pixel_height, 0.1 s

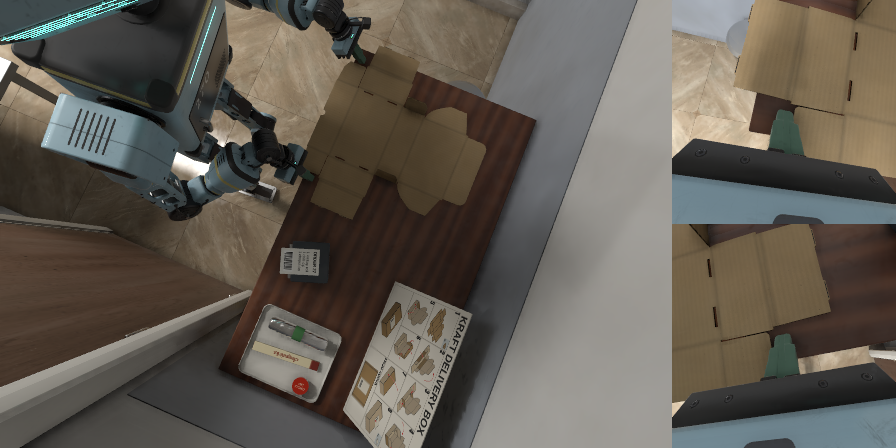R -81 1112 249, 50 84 -22, -40 0 -92, 0. L 88 1112 643, 51 84 -21, -40 2 -92, 0. Base. Camera 1127, 0 100 9, 100 0 0

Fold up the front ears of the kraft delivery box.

R309173014501500501501 L360060014500500501501 B500500500
